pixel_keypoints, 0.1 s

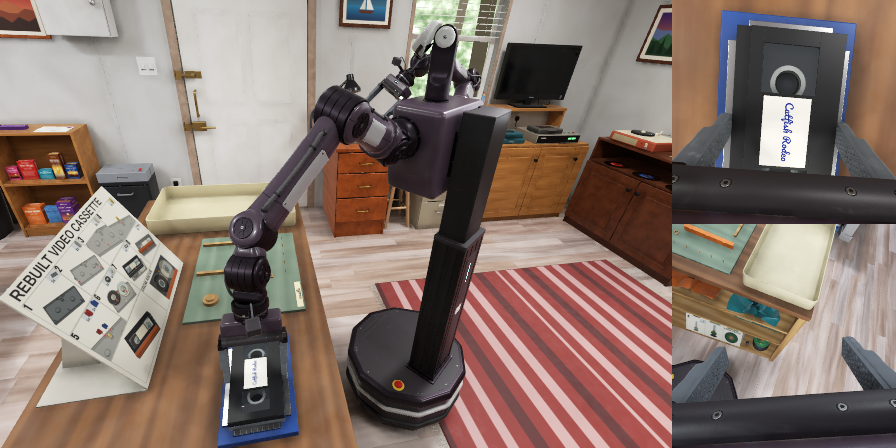R 151 -429 1260, -72 67 19, -49 -68 55, 110. L -159 291 677, 2 97 23, -98 6 -19, 98. Base. Camera 642, 4 -86 -50

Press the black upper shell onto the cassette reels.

R564289499550339500530313499 L415636501386725500452711504 B500500500
